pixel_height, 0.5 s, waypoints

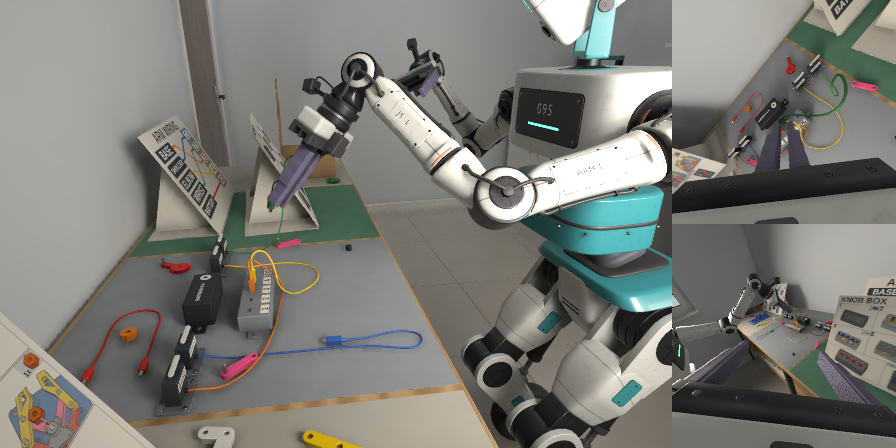R 166 117 1182, -43 33 -84, -76 37 53, 128. L -113 236 741, -61 79 -8, 41 39 82, 12. Base. Camera 419, -1 36 93, 100 4 0

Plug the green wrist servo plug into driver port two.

R399100302 L263244124545439496488 B500500500
